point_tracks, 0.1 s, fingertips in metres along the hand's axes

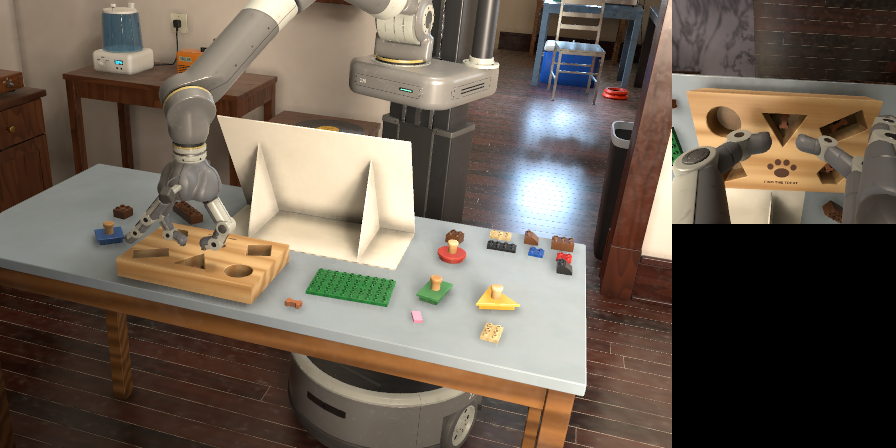R -273 40 1346, -4 91 41, -95 -16 27, 28, tips 0 -27 158, 30 119 162, 0 25 160, -30 125 157. Camera 677, 5 -91 -41
0: (190.1, 185.3, 1.297)
1: (203.9, 246.0, 1.339)
2: (181.3, 241.7, 1.352)
3 thumb: (0.000, -0.027, 0.158)
4 index: (0.030, 0.119, 0.162)
5 middle: (0.000, 0.025, 0.160)
6 ring: (-0.030, 0.125, 0.157)

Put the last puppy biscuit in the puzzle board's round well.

0: (189.2, 184.3, 1.296)
1: (203.1, 245.0, 1.338)
2: (180.5, 240.7, 1.351)
4 index: (0.030, 0.124, 0.157)
6 ring: (-0.030, 0.124, 0.157)
